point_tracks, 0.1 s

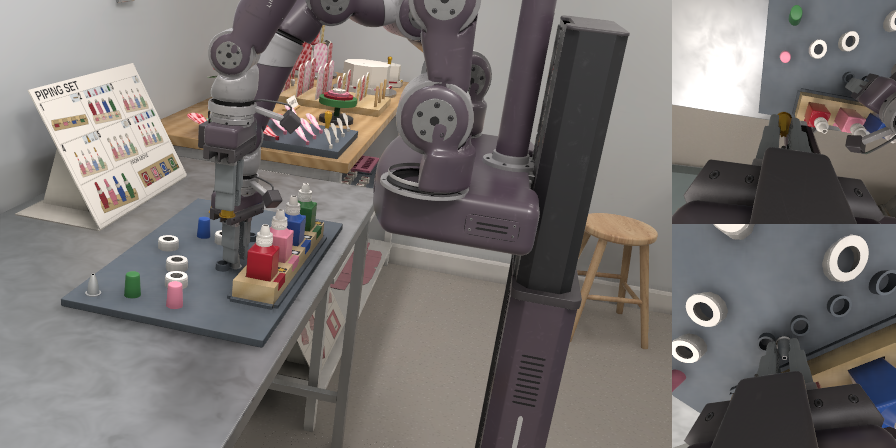R -184 53 1402, -9 93 35, 52 -25 81, 18. L -165 -37 1176, -9 93 35, 23 -32 92, 16. Base. Camera 596, 10 -93 -35
0: (237.4, 189.9, 1.360)
1: (227.7, 255.3, 1.387)
2: (240.7, 249.4, 1.418)
10: (230.7, 121.7, 1.134)
11: (231.3, 195.1, 1.192)
12: (222.8, 202.0, 1.159)
base: (0.000, 0.000, 0.000)

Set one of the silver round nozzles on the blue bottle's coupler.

0: (237.5, 189.7, 1.360)
1: (228.8, 254.6, 1.389)
2: (239.7, 249.6, 1.415)
10: (230.7, 121.7, 1.134)
11: (230.8, 195.5, 1.191)
12: (223.3, 201.6, 1.161)
